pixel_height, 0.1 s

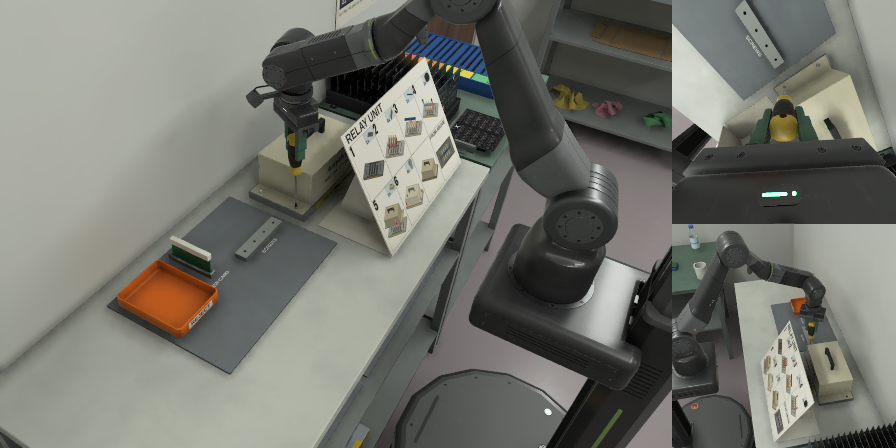R -48 741 1037, 0 100 1, -51 -1 86, 31. Base. Camera 934, 4 68 74, 100 -5 0

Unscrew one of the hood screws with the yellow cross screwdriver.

R296150191499448499491 B500500500
